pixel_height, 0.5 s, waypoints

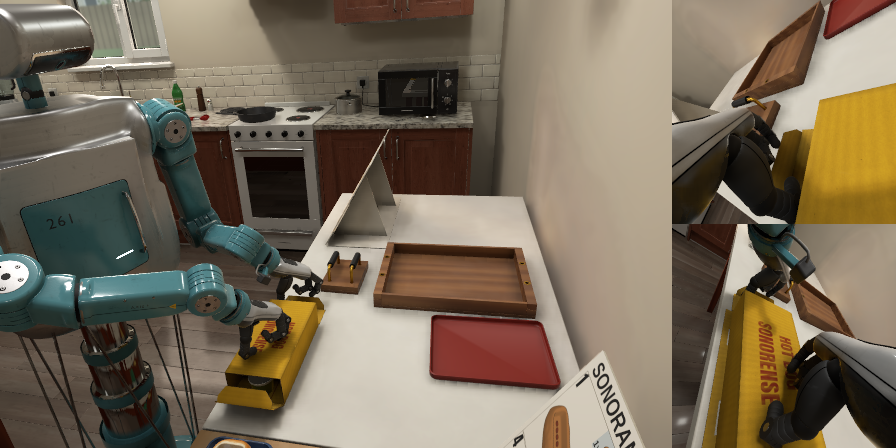R -180 610 763, 1 100 0, 74 -1 67, 28, tips 16 17 107, 16 77 107, 6 43 74. L -130 650 979, 3 100 1, -85 3 -53, 28, tips 16 -17 107, 16 -78 107, 6 -44 75. Base. Camera 670, -3 41 91, 100 7 0

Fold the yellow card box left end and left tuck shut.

R266352049499500501504t500498501i499505502m500500500 L297303024482518536497t500500500i501505500m501500500 B500500500
